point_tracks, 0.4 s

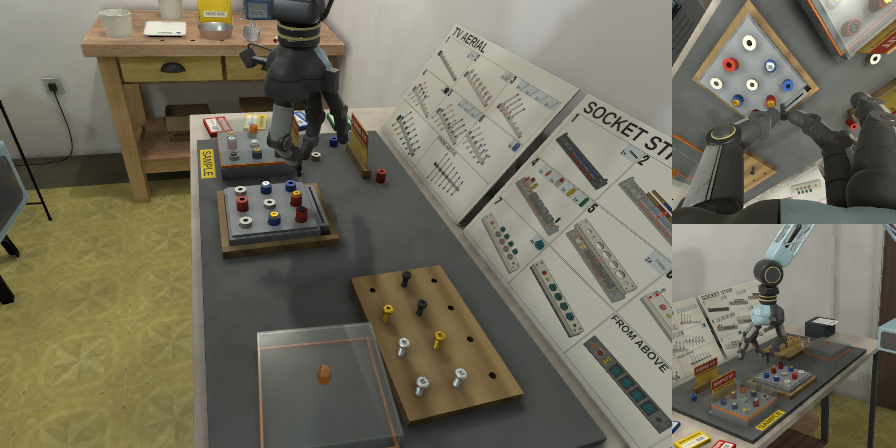R -61 -122 708, -5 76 65, 51 -54 67, 9, tips 0 -17 176, 30 95 176, 0 15 178, -30 95 176. Camera 483, 7 -79 -61
0: (298.2, 80.6, 0.630)
1: (293.7, 154.1, 0.698)
2: (303.4, 146.8, 0.718)
3: (0.000, -0.017, 0.176)
4: (0.030, 0.095, 0.176)
5: (0.000, 0.015, 0.178)
6: (-0.030, 0.095, 0.176)

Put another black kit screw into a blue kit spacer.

0: (289.2, 77.9, 0.646)
1: (287.0, 148.8, 0.717)
2: (293.6, 143.9, 0.731)
3: (0.000, -0.010, 0.173)
5: (0.000, 0.004, 0.174)
